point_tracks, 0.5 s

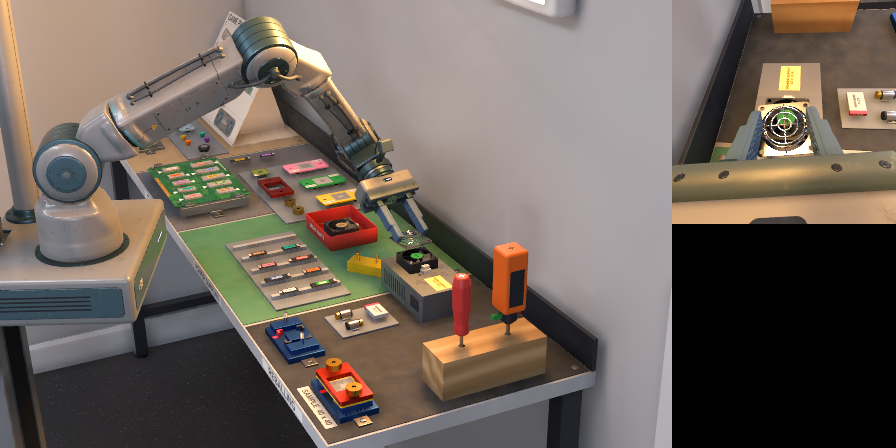R 139 14 1984, 44 80 -41, -86 24 -45, 45. Base. Camera 943, -3 -91 -41
0: (379.7, 180.4, 2.034)
1: (422.9, 226.1, 1.999)
2: (394.3, 234.4, 1.969)
base: (0.000, 0.000, 0.000)

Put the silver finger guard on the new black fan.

0: (391.6, 186.3, 2.022)
1: (429.4, 234.8, 1.977)
2: (401.2, 241.1, 1.957)
